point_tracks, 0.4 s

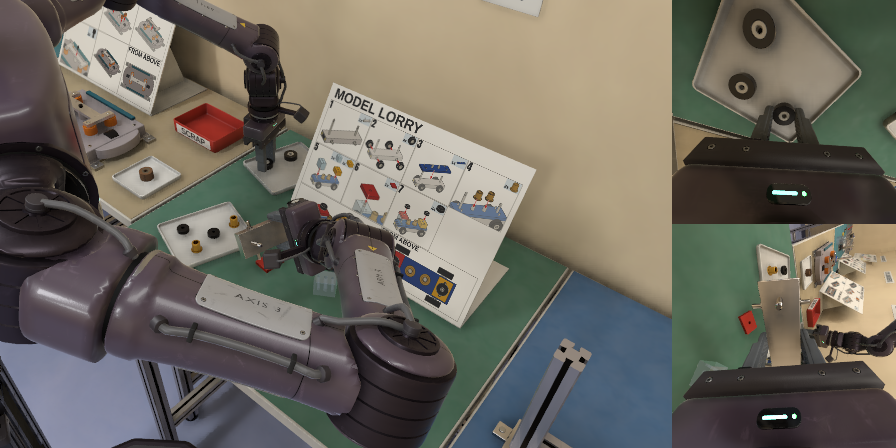R -97 11 1000, -53 -11 84, -26 -92 -28, 44. L -160 -144 1337, -5 74 67, -39 60 -70, 30. Base. Camera 807, 4 -74 -67
0: (313.4, 238.6, 0.899)
1: (283.8, 246.3, 1.009)
2: (273.3, 212.3, 0.991)
10: (263.5, 115.4, 1.257)
11: (260.1, 166.4, 1.319)
12: (270.5, 154.9, 1.354)
base: (0.000, 0.000, 0.000)

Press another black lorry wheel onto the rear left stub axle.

0: (313.2, 238.3, 0.899)
1: (282.8, 243.3, 1.007)
2: (274.0, 214.6, 0.992)
10: (263.4, 112.3, 1.251)
11: (263.2, 160.2, 1.324)
12: (267.4, 155.6, 1.338)
